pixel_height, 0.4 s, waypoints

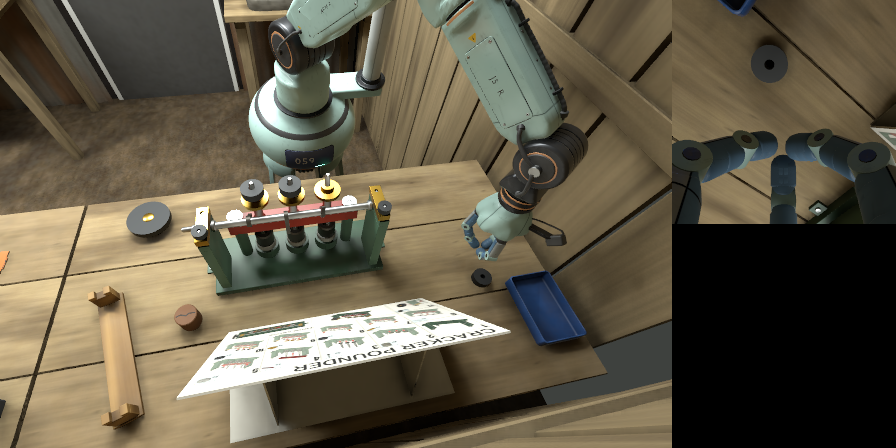R 321 562 338, 1 100 -1, -93 1 -36, 7, tips 0 -14 144, 9 5 143, -9 4 143. Base. Camera 685, 3 82 57, 100 -4 0

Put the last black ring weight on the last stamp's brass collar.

R479245124501500501494t500507502i498500503m501500503 B500500500
